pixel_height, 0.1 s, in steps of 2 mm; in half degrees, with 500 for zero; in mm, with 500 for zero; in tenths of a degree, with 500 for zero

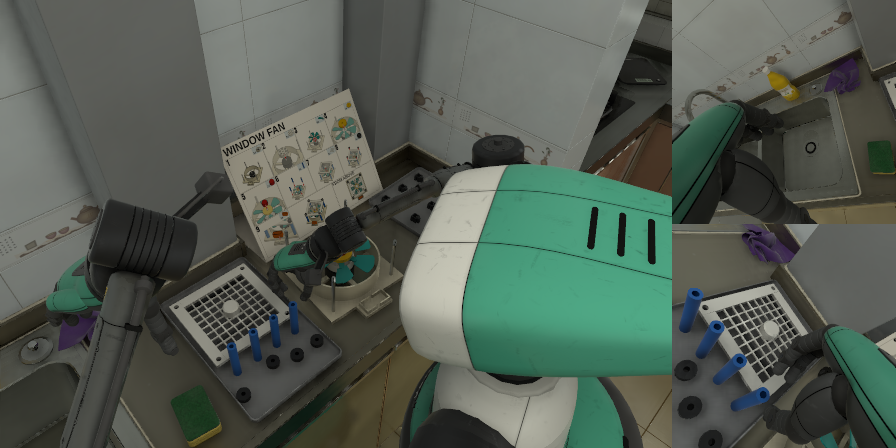R -83 807 656, 0 100 -1, -93 0 36, 32, tips 15 23 124, 24 70 125, 6 70 125, -10 40 66, -22 39 60. L -229 472 339, 0 100 0, 87 0 -49, 96, tips 15 12 123, 21 -106 124, 4 -106 125, -13 -107 122, -28 -104 102. Base. Camera 1719, 0 69 73, 100 -1 0

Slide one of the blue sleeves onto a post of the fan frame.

R292293453500500500501t500500500i500500500m500500500r500500500l500500500 L128322623 B500500500
